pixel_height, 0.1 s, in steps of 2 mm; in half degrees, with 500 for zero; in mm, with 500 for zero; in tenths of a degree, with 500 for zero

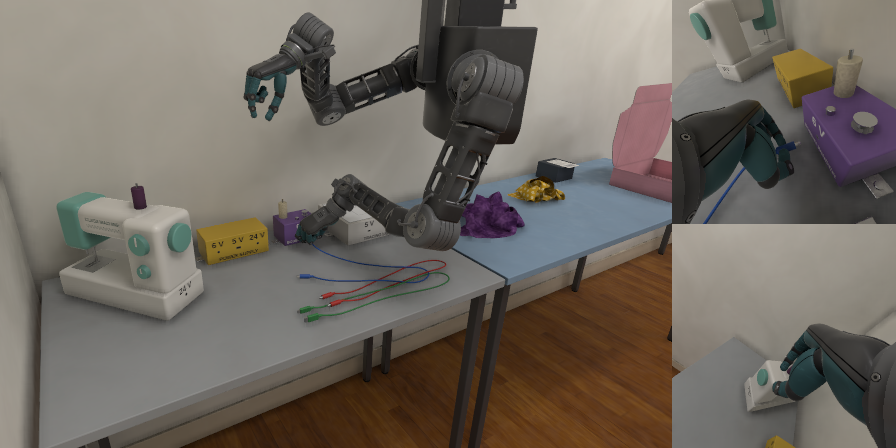R -165 183 1029, -20 97 -15, -79 -25 -56, 10, tips 15 29 125, 15 65 125, 6 44 75, -10 41 66. L -80 617 1262, -18 93 31, 85 -1 53, 0, tips 18 -35 106, 19 -55 108, 7 -45 63, -10 -43 56. Base. Camera 1443, 0 40 92, 100 -1 0

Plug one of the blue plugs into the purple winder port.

R261112630500500500499t500500500i500500500m500500500r500500500 L305238413498499500499t501487493i503513492m500500500r500501501 B500500500
